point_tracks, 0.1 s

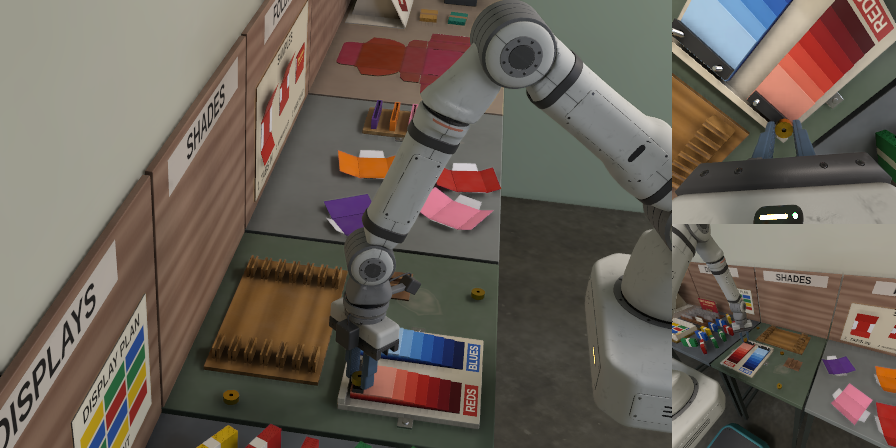R 38 240 1590, -5 86 51, 65 41 -64, 24. Base. Camera 1067, 5 -86 -51
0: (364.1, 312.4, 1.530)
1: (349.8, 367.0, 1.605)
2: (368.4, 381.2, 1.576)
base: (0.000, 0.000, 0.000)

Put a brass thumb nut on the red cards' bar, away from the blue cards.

0: (363.9, 313.5, 1.531)
1: (357.4, 371.1, 1.600)
2: (360.2, 379.0, 1.583)
